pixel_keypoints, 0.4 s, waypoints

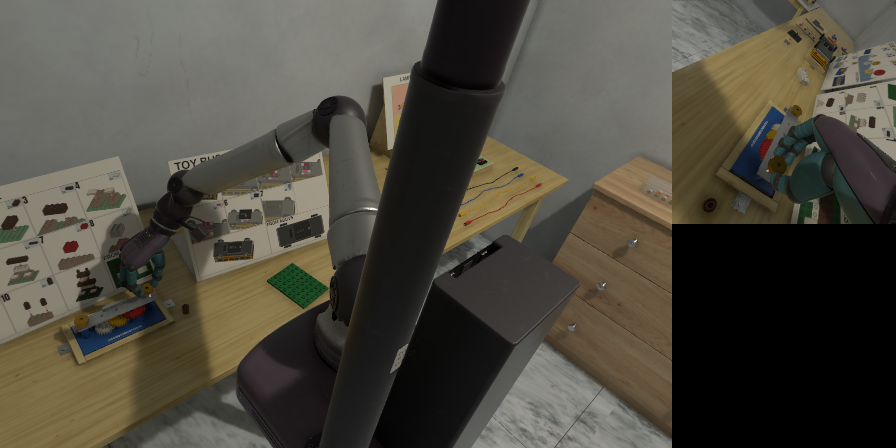R -411 133 998, -15 78 61, -72 33 -61, 17, tips 15 32 125, 24 65 126, 6 62 125, -10 43 56, -22 42 50. Base. Camera 1621, 14 -78 -61

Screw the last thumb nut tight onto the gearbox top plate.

R305528500317587496306593504t502505498i499495499m501499500r500499503l501499503 B500500500
